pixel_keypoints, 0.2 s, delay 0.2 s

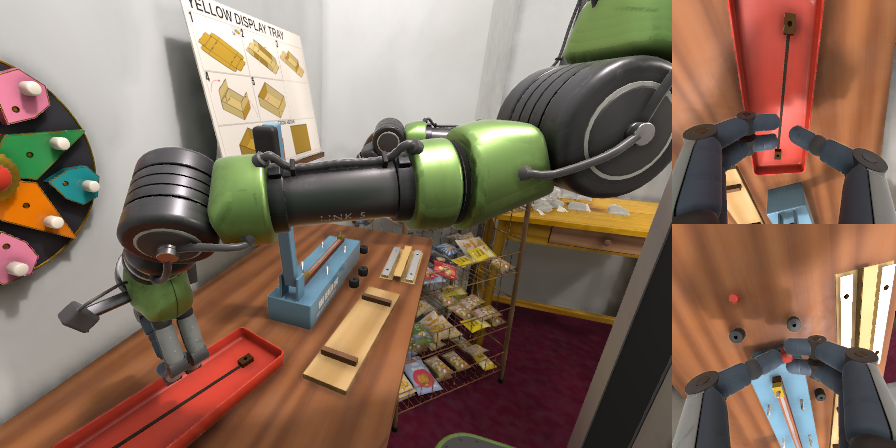R 57 -1 865, -1 94 34, 89 16 -43, 2, tips 0 -10 129, 12 9 130, -12 9 131. L -202 169 403, -8 92 39, -75 -31 58, 9, tips 0 14 129, 12 -13 131, -12 -13 131. Base. Camera 382, 2 -94 -35

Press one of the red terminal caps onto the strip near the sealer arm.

R500430347497507353503508358t500504498i500497499m500497498 L321580500328695503341717497t500501500i500500499m500501499
